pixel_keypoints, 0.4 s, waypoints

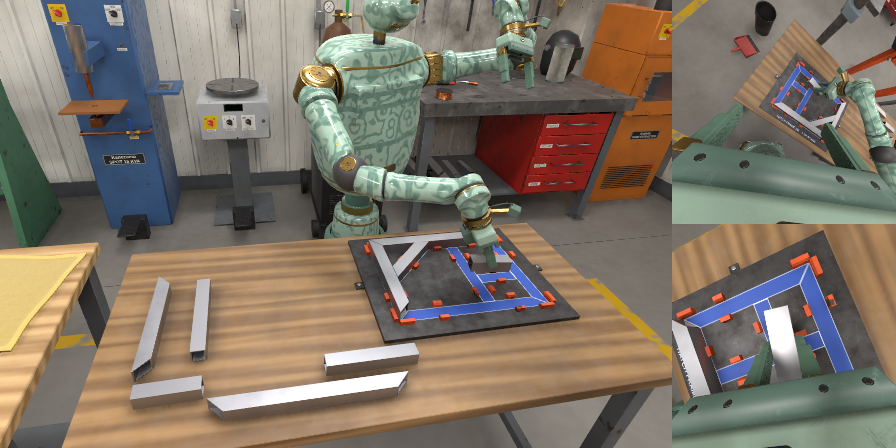R 392 87 1073, 41 76 51, 2 55 -84, 32. L 512 -402 1183, 8 100 -3, -82 5 -57, 110. Base. Camera 739, 3 -84 -54

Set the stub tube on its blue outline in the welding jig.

R640496500650546488653553512 L676224500 B495469574
